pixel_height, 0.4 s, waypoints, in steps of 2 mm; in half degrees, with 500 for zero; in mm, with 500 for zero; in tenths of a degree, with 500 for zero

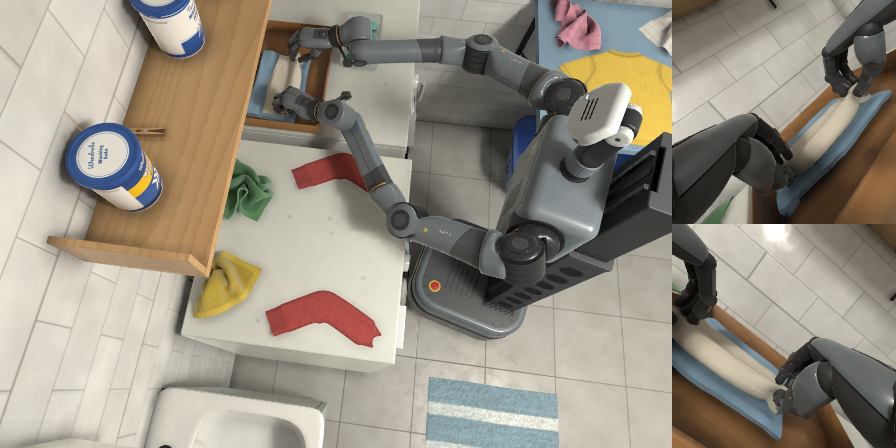R -122 1193 980, -50 87 5, -86 -50 9, 7, tips 17 37 122, 25 60 124, 6 61 124, -14 59 120. L -149 1199 805, -43 87 24, 75 49 -44, 7, tips 18 -37 122, 25 -61 124, 6 -61 124, -14 -60 121. Base. Camera 2095, 0 94 33, 100 0 0

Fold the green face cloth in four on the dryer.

R298056452500500499518t500489501i501507500m500506500r499509500 L287105450500500499518t499510501i501494500m500493500r499492500 B500500500
